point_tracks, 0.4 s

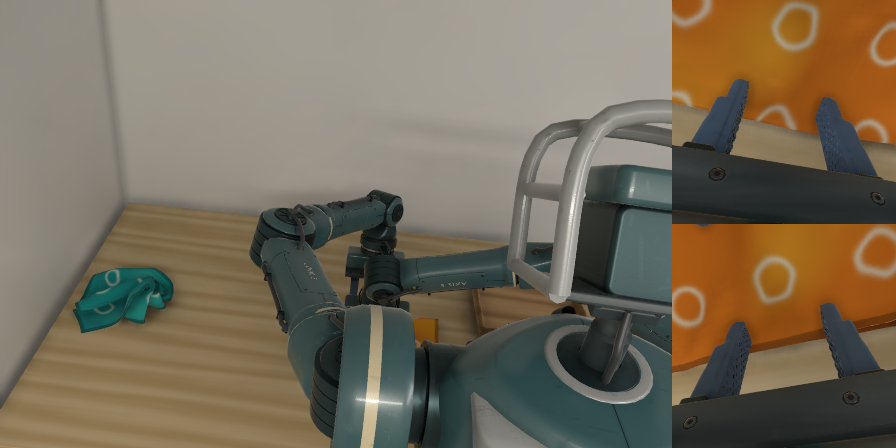R 62 219 1183, -6 63 77, 99 12 -1, 56. L 65 168 1262, -11 94 31, -99 -11 0, 55. Base. Camera 1675, 8 -82 -57
0: (376.2, 307.4, 1.090)
1: (348.3, 339.7, 1.183)
2: (389.3, 344.6, 1.182)
10: (375.9, 251.7, 1.224)
11: (349.3, 306.5, 1.262)
12: (387.1, 310.8, 1.262)
base: (0.000, 0.000, 0.000)

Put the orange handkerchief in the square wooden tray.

0: (375.5, 314.4, 1.101)
1: (347.9, 345.9, 1.194)
2: (388.6, 350.8, 1.193)
10: (375.9, 258.0, 1.233)
11: (349.5, 312.2, 1.271)
12: (387.1, 316.5, 1.270)
